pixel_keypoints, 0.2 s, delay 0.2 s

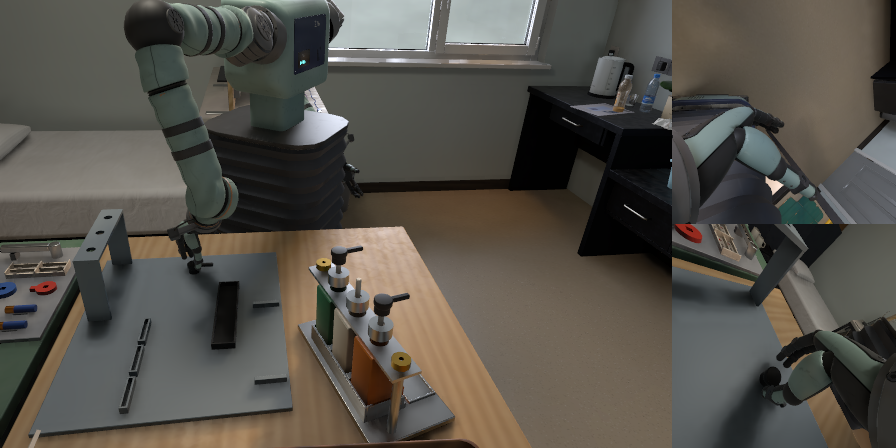R -296 72 998, -4 88 47, -61 -39 68, 39, tips 13 14 105, 20 65 106, 5 65 105. L 77 -140 1652, 53 51 -68, -13 -75 -65, 81, tips 13 10 103, 18 -89 104, 3 -90 105. Base. Camera 1469, 4 -88 -47

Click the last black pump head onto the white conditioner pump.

R351478503363563505352546501t500500500i500500500m500500500 L503415500 B500500500
